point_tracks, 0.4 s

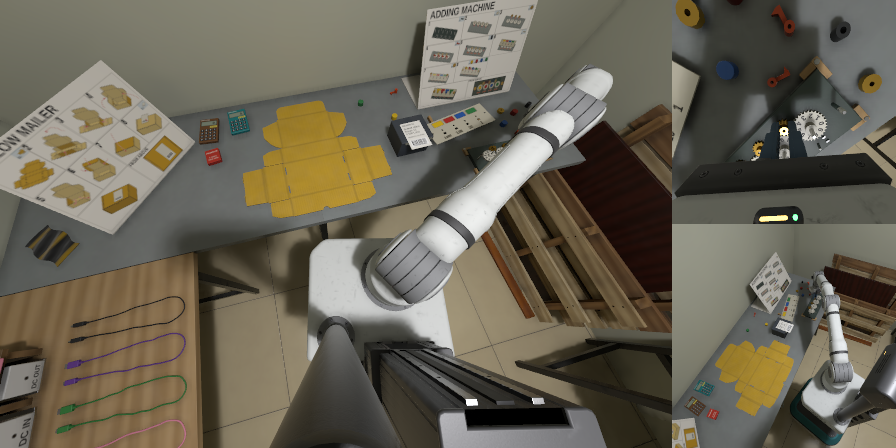R 690 -311 830, -1 36 93, 89 43 -16, 11. Base. Camera 696, 0 -36 -93
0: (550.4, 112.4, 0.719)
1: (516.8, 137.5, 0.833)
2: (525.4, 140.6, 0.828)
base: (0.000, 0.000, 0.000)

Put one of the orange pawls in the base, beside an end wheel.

0: (550.2, 112.7, 0.719)
1: (514.6, 137.0, 0.835)
2: (527.3, 141.6, 0.828)
